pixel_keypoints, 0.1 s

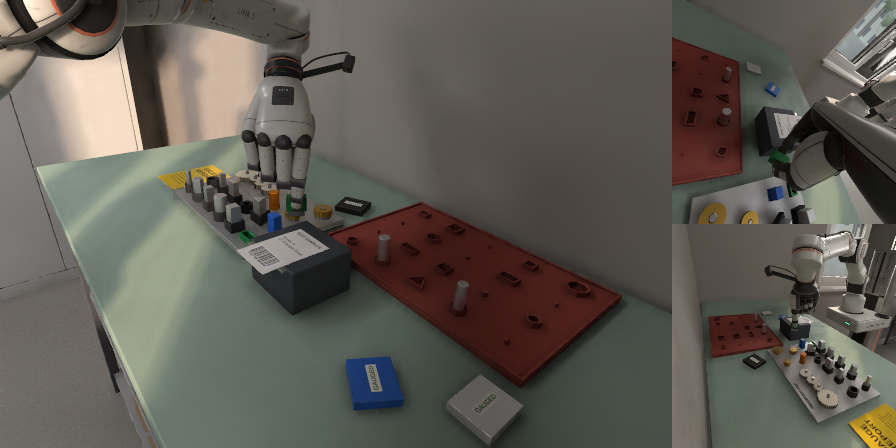R -69 -47 705, -3 89 46, 4 46 -88, 2, tips 21 49 176, 23 81 177, 9 65 89, -14 61 80, -31 59 72. Base. Camera 394, 3 -89 -46

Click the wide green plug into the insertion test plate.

R450356502453457498450463505t502523492i504478491m500500500r499500500l501500500 B500500500
